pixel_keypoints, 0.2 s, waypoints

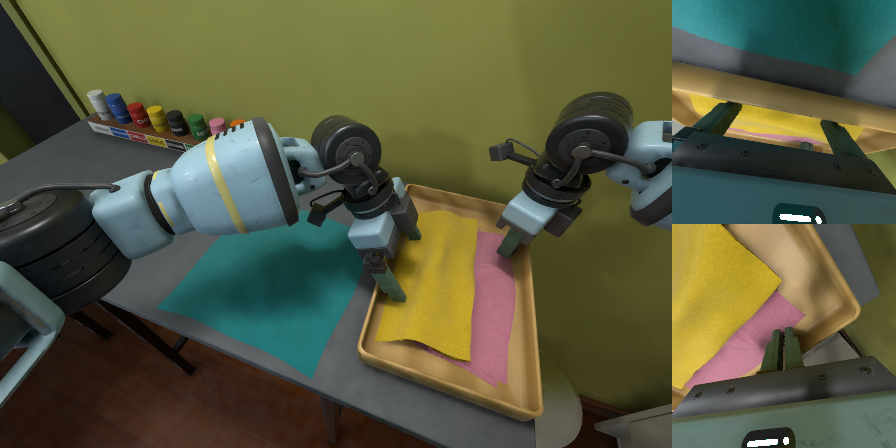R 279 38 490, 0 66 75, 76 -49 43, 5. L 108 58 468, 47 70 53, 35 -70 62, 110. Base. Head -3 49. Camera 412, 0 -66 -75

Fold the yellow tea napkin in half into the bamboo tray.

R709452502666541500675526504 L537471506575512505559609504 B500500500
